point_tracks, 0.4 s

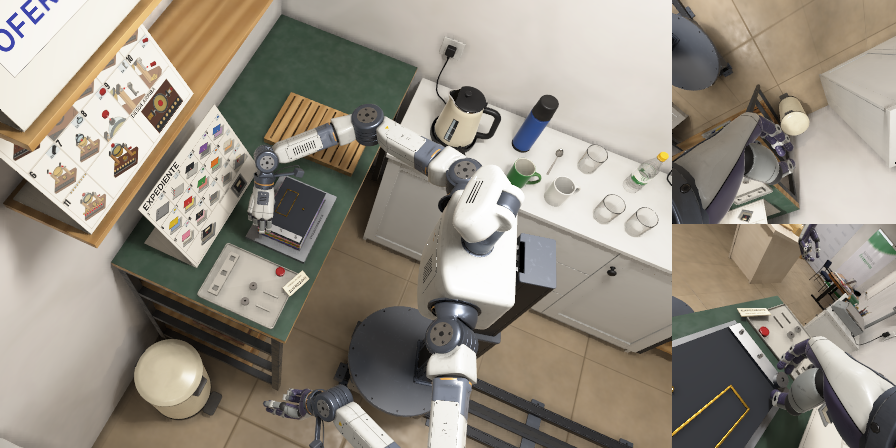R -221 -6 1800, -12 48 87, -4 87 -49, 32, tips 15 23 124, 23 70 125, 6 70 125, -10 40 66, -21 39 60. L -172 473 1480, -96 -7 28, -21 -48 -85, 10, tips 15 -34 124, 24 -59 125, 7 -60 125, -10 -40 66, -21 -39 59. Camera 1703, 10 -45 -89
0: (266.1, 201.5, 1.696)
1: (266.2, 213.9, 1.812)
2: (264.5, 228.2, 1.787)
3: (0.015, 0.023, 0.124)
4: (0.023, 0.070, 0.125)
5: (0.006, 0.070, 0.125)
6: (-0.010, 0.040, 0.066)
7: (-0.021, 0.039, 0.060)
10: (312.8, 412.0, 1.447)
11: (267.4, 403.2, 1.468)
12: (271.0, 405.5, 1.493)
13: (0.015, -0.034, 0.124)
14: (0.024, -0.059, 0.125)
15: (0.007, -0.060, 0.125)
16: (-0.010, -0.040, 0.066)
17: (-0.021, -0.039, 0.059)

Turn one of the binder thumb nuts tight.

0: (265.0, 201.4, 1.694)
1: (263.2, 214.2, 1.810)
2: (266.8, 228.1, 1.787)
3: (0.015, 0.023, 0.125)
4: (0.023, 0.071, 0.125)
6: (-0.010, 0.041, 0.066)
10: (312.7, 412.1, 1.447)
11: (267.3, 403.3, 1.468)
12: (270.9, 405.6, 1.493)
15: (0.006, -0.060, 0.125)
16: (-0.010, -0.040, 0.065)
